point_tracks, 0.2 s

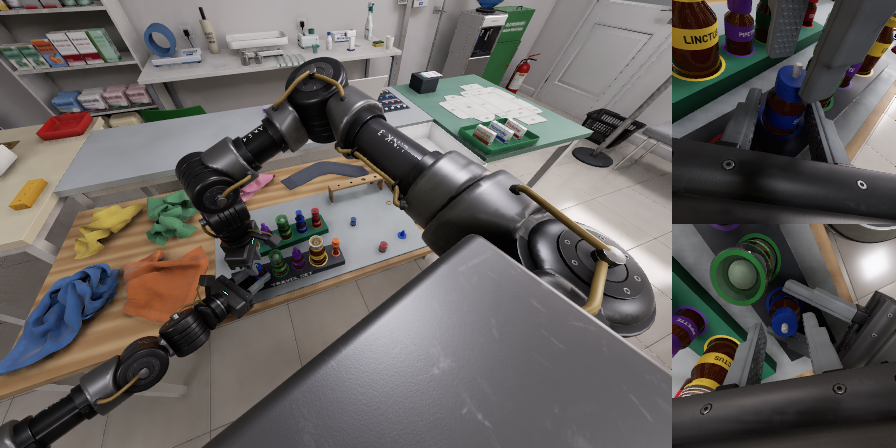R -217 107 600, 0 63 78, 4 78 -63, 36. L -218 140 637, 50 -44 75, 85 40 -33, 42. Base. Head -36 51. Camera 634, 0 -63 -78
0: (239.1, 236.9, 0.507)
1: (255.9, 253.9, 0.618)
2: (252.1, 272.4, 0.583)
10: (221.2, 302.0, 0.547)
11: (266.4, 277.7, 0.626)
12: (250.4, 267.3, 0.647)
base: (0.000, 0.000, 0.000)
head: (-0.627, 0.890)

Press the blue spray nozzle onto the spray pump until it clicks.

0: (237.9, 225.2, 0.479)
1: (255.7, 246.0, 0.588)
2: (251.7, 263.2, 0.557)
10: (220.6, 302.4, 0.545)
11: (266.0, 278.0, 0.625)
12: (249.9, 267.5, 0.645)
